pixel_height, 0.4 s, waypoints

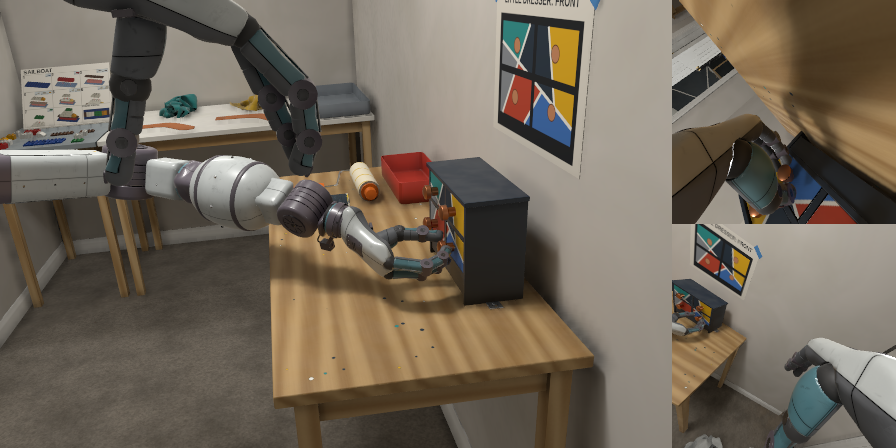R -110 122 459, 0 100 0, 99 0 10, 119, tips 21 -14 152, 30 130 154, 6 130 155. L 147 447 956, 99 0 12, -11 -34 93, 29, tips 21 -33 153, 33 -82 154, 9 -83 154. Base. Camera 536, -3 38 93, 100 7 0

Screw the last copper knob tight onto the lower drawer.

R208156414t500500500 L436247087501501499499t500500500i500501500m500500500 B500500500
